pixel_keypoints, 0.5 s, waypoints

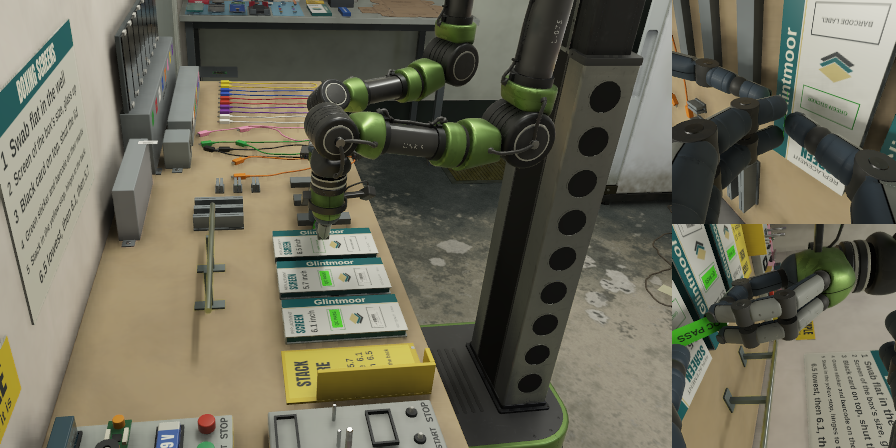R -34 -80 1211, -7 55 -83, 4 -83 -55, 126, tips 0 -75 145, 12 75 146, -12 74 147. L -31 -9 1195, -13 32 94, 8 95 -31, 0, tips 0 9 145, 12 -7 146, -12 -7 146. Base. Camera 1463, 5 -87 -50

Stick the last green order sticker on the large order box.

R486393500t500500500i500499500m500500500 L488464502483505502482490502t500500500i500500500m500500500 B500500500
